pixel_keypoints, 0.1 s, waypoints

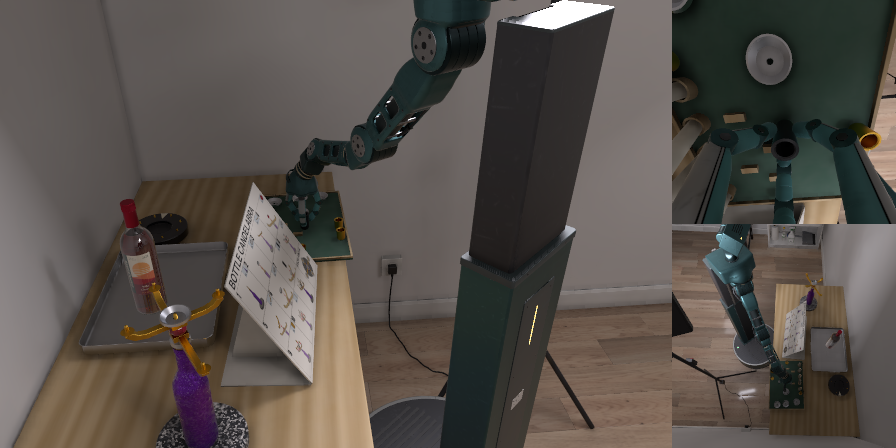R -96 -17 1677, 2 85 53, 87 25 -44, 22, tips 0 -18 152, 18 10 152, -17 10 152. Base. Camera 901, -2 -85 -52

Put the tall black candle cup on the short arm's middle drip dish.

R465434499463487496471490500t500508497i491495495m511493495 B500500500
